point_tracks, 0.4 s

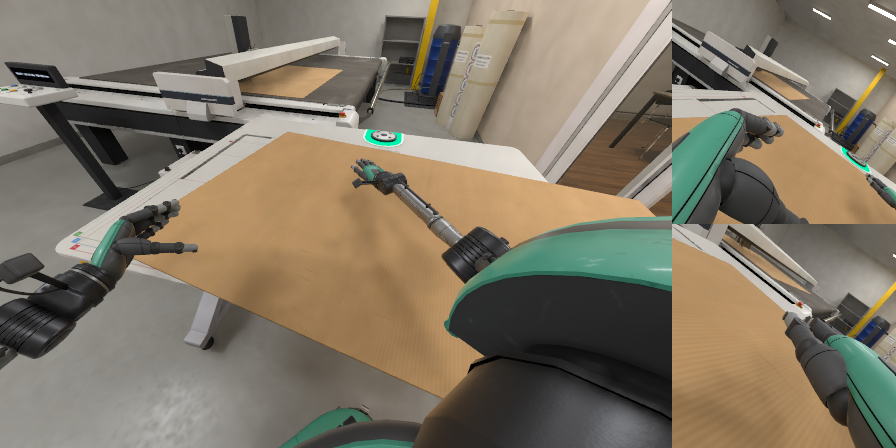R 102 -148 872, -20 35 92, -12 -94 33, 29, tips 55 104 74, 27 144 97, 5 153 102, -18 145 97, -39 121 88. L -308 4 445, 73 -23 64, 57 72 -39, 96, tips 15 12 123, 21 -106 124, 4 -106 125, -13 -107 122, -28 -104 102. Head -32 39. Camera 1364, 4 -74 -67
0: (372.0, 167.3, 0.763)
1: (362.3, 190.7, 0.864)
2: (360.2, 179.5, 0.881)
3: (0.055, 0.104, 0.074)
4: (0.027, 0.144, 0.097)
5: (0.005, 0.153, 0.102)
6: (-0.018, 0.145, 0.097)
7: (-0.039, 0.121, 0.088)
10: (94.2, 242.1, 0.368)
11: (189.4, 247.1, 0.423)
12: (171.6, 204.6, 0.467)
13: (0.015, 0.012, 0.123)
14: (0.021, -0.106, 0.124)
15: (0.004, -0.106, 0.125)
16: (-0.013, -0.107, 0.122)
17: (-0.028, -0.104, 0.102)
head: (-0.560, 0.681)

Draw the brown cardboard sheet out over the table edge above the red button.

0: (370.6, 175.4, 0.784)
1: (361.1, 197.3, 0.886)
2: (359.2, 186.1, 0.902)
4: (0.027, 0.144, 0.096)
7: (-0.040, 0.122, 0.085)
10: (94.6, 241.4, 0.369)
11: (189.5, 246.6, 0.423)
12: (171.8, 204.1, 0.468)
